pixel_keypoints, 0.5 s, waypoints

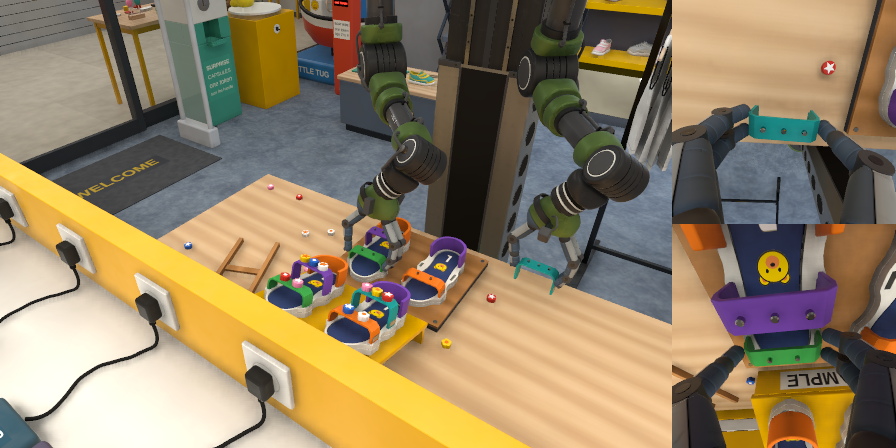R 69 63 1027, -14 92 37, 80 33 -50, 84, tips 0 -53 144, 12 49 146, -12 48 146. L 392 86 951, -4 86 51, -79 -34 52, 71, tips 0 44 145, 12 -44 147, -12 -44 146. Base. Camera 691, -3 -82 -57

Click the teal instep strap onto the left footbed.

R530440466498511468549534476t500495502i500507501m500508500 L662453470630525469668548476t500491500i500508500m500508500 B500500500
